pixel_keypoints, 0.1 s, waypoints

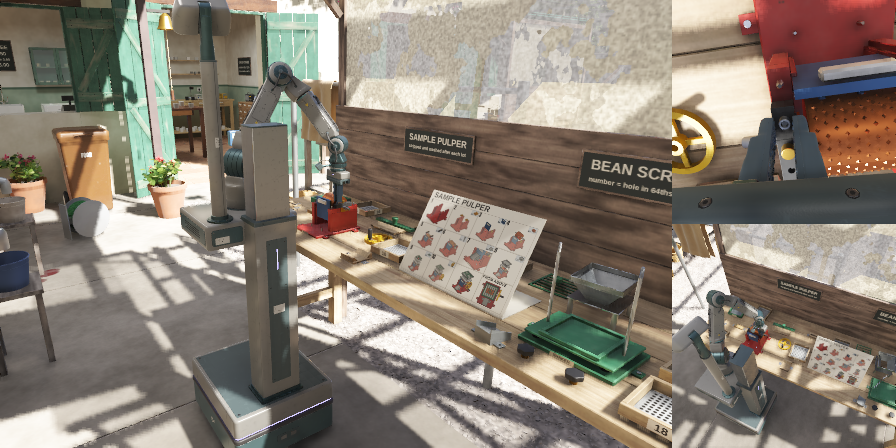R 8 -105 1946, 0 95 31, -53 -26 80, 14. Base. Camera 652, 0 -95 -31

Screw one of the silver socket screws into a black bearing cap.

R501415498504457502497457495 B500500500
